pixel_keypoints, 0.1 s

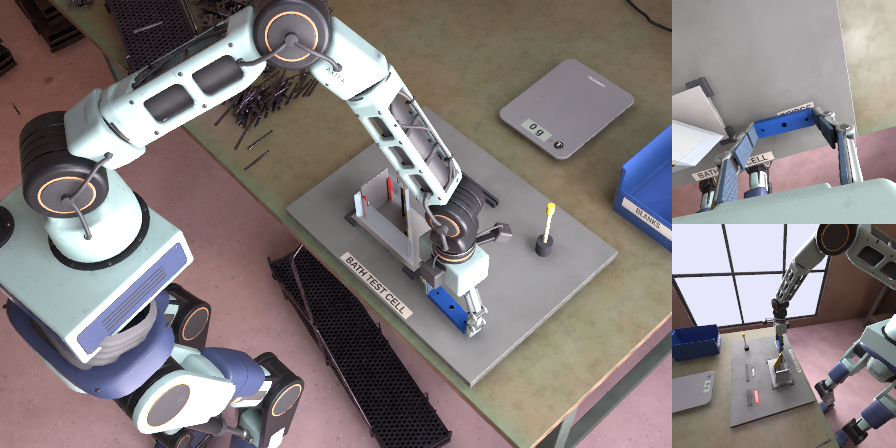R 192 136 1412, 9 56 82, 60 63 -50, 91. Camera 1290, -9 -56 -82

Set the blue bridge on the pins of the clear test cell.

R615563499594589497634650501
